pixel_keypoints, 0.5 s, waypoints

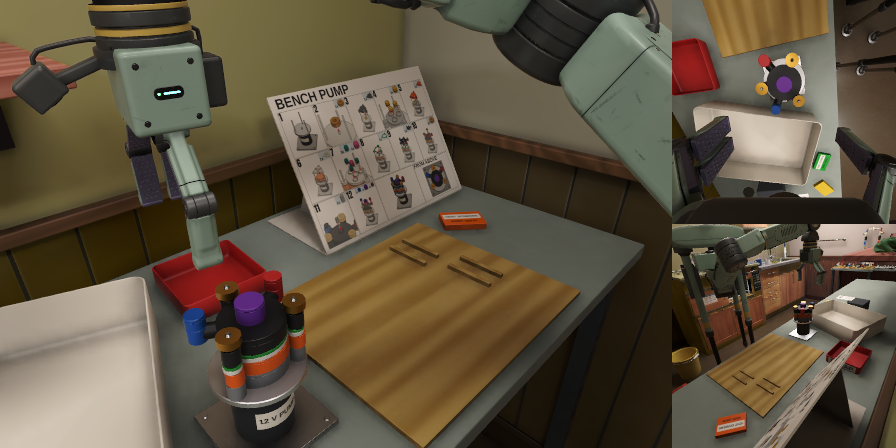R -127 4 390, 2 88 48, 51 40 -76, 120. Base. Camera 1237, -2 -88 -47

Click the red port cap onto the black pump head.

done
